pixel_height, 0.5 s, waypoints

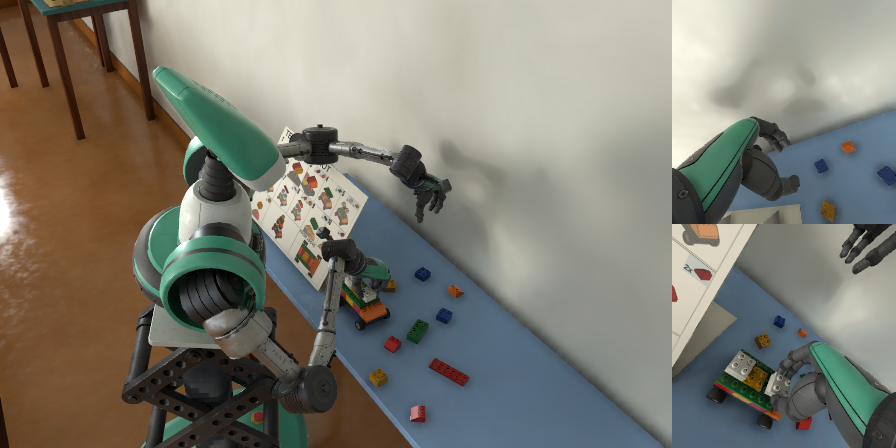R 114 1195 1212, 0 100 -1, 85 0 53, 26, tips 15 25 124, 24 65 126, 6 66 125, -10 42 56, -22 42 51. L 259 1032 1333, -1 100 0, -66 0 -75, 44, tips 15 -17 124, 24 -76 126, 6 -76 125, -10 -40 66, -21 -39 59. Base. Camera 1285, 2 63 78, 100 -3 0

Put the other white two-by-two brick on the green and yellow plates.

R367291083500504500485t503530489i498483494m499486494r500499501l500500500 L427212253t500500500i500500500m500500500r500500500l501500500 B500500500
